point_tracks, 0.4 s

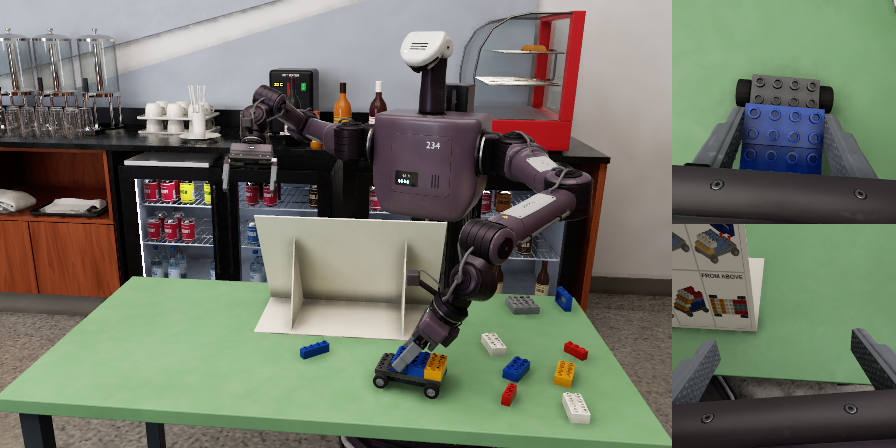R -227 -96 1546, -2 91 -41, -100 -4 -4, 110. L 132 254 1146, -54 73 42, 34 -27 90, 63. Base. Camera 633, 1 -96 -29
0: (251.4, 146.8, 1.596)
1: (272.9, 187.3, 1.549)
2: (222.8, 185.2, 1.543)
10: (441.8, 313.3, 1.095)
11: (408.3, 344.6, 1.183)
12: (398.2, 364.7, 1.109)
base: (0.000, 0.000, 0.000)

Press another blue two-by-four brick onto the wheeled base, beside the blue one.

0: (251.3, 146.9, 1.595)
1: (272.7, 187.4, 1.548)
2: (222.7, 185.4, 1.543)
10: (441.1, 321.4, 1.099)
11: (408.5, 353.9, 1.182)
12: (399.7, 372.0, 1.118)
